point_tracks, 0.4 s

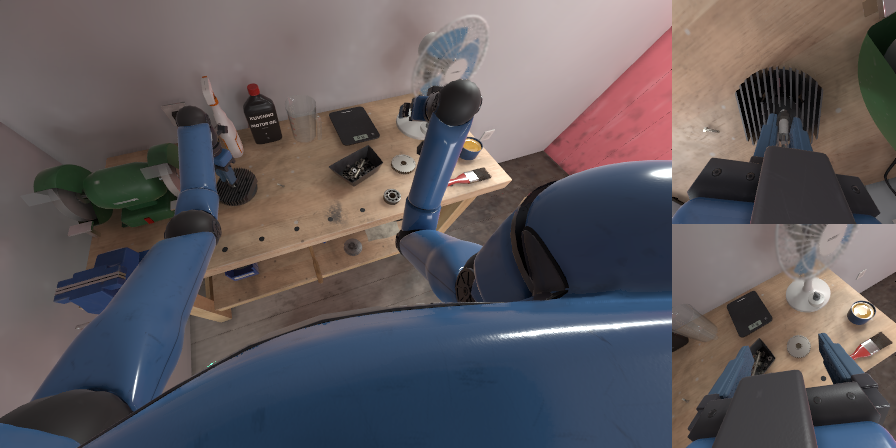R 230 -297 627, 6 -36 93, 100 7 -3, 94. L -370 -158 802, 0 49 87, -93 -32 18, 21. Camera 1585, 0 -48 -88
0: (435.8, 108.2, 0.516)
1: (399.1, 111.4, 0.629)
2: (441.9, 113.7, 0.625)
10: (211.1, 150.6, 0.697)
11: (222.3, 175.3, 0.806)
12: (232.4, 178.7, 0.798)

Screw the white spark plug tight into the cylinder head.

0: (435.8, 108.3, 0.516)
1: (399.1, 111.5, 0.630)
2: (441.9, 113.8, 0.626)
10: (210.8, 150.5, 0.697)
11: (222.5, 177.0, 0.802)
12: (231.8, 176.8, 0.802)
